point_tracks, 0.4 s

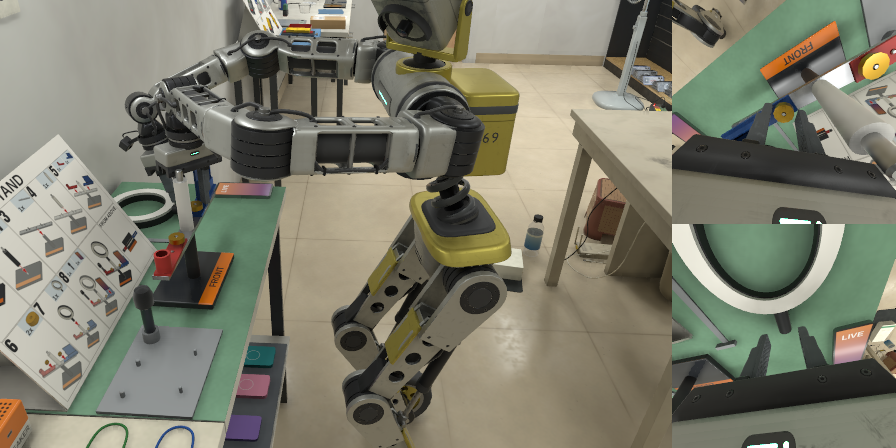R -367 -75 1297, 24 84 49, 8 -52 85, 40. L -272 -45 1074, -1 86 51, -74 34 -58, 33. Base. Camera 1472, 1 -86 -52
0: (157.0, 144.0, 1.239)
1: (173.3, 197.0, 1.271)
2: (181.4, 185.0, 1.322)
10: (186.1, 141.4, 1.012)
11: (181.2, 203.8, 1.058)
12: (205.9, 195.2, 1.089)
base: (0.000, 0.000, 0.000)

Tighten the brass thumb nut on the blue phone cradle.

0: (157.0, 144.2, 1.239)
1: (173.3, 197.1, 1.272)
2: (181.5, 185.1, 1.323)
10: (185.9, 141.5, 1.012)
11: (182.8, 199.0, 1.075)
12: (204.6, 199.9, 1.073)
